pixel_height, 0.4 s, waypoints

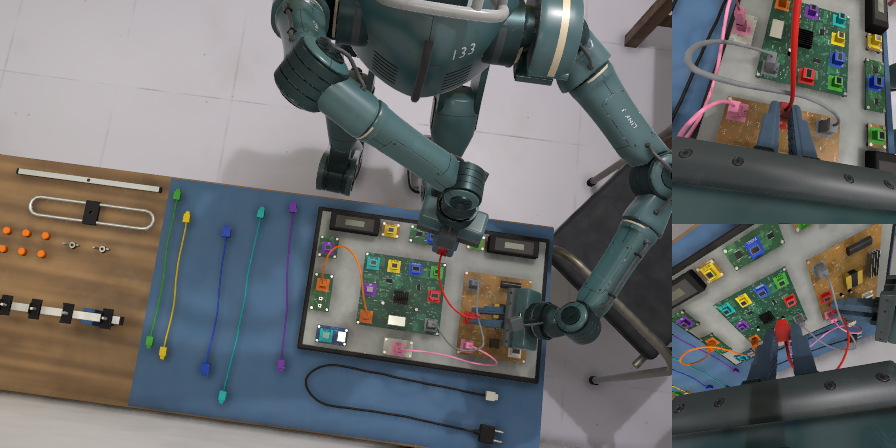R 208 1218 215, 0 95 -30, 94 -10 -33, 17. L 293 1340 98, -69 71 11, 15 0 99, 11. Base. Camera 1420, 1 98 21, 100 -1 0

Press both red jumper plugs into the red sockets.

R443246202500500500483 L476316062499500499489 B500500500
